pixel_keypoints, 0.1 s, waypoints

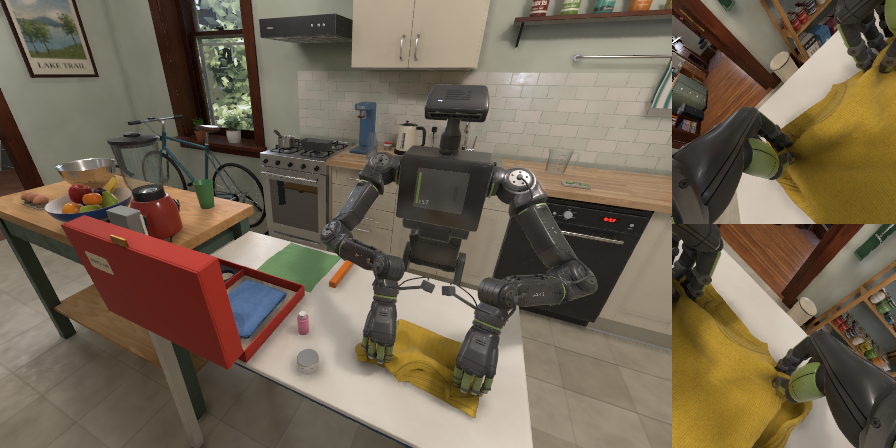R 124 334 765, 0 90 45, -24 43 -87, 4, tips 16 36 124, 22 54 126, 5 55 126, -13 53 122, -29 54 110. L 294 367 704, -1 89 45, 57 -36 74, 3, tips 16 -37 124, 22 -55 127, 4 -56 127, -13 -53 122, -29 -55 110. Base. Camera 1469, 1 -89 -45

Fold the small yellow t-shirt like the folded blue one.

R551642499548685507547702493t499489500i499516500m499512499r499520501l500515499 L634678498626723507621741493t499512500i499486499m500482500r501484501l500481499 B500500500
